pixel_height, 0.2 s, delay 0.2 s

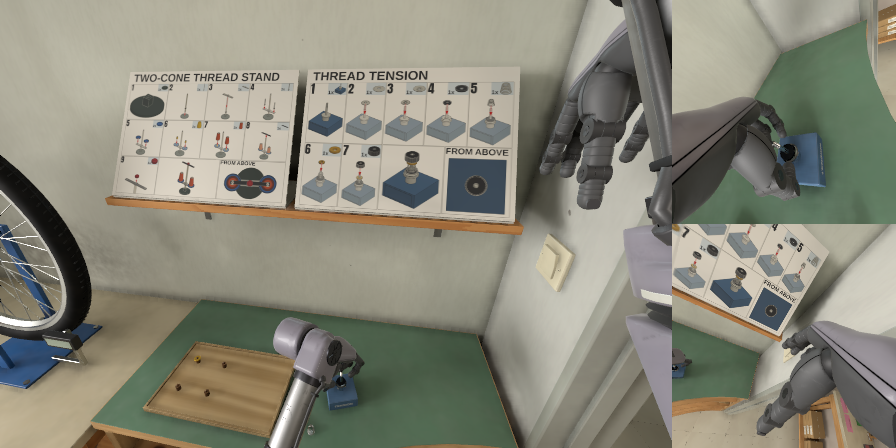R 239 77 273, 0 100 0, 43 0 90, 96, tips 15 -12 123, 26 105 124, 5 106 125, -16 106 122, -40 102 103. L 13 639 455, 0 100 0, -80 0 -61, 23, tips 16 -19 109, 23 -70 110, 5 -44 73, -11 -40 65, -27 -38 58. Base. Head 25 25. Camera 688, 0 43 91, 100 0 0

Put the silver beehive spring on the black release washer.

R571177611 L340378051500500500502t500500500i500497500m500500501r500500501l500500502 B500500500
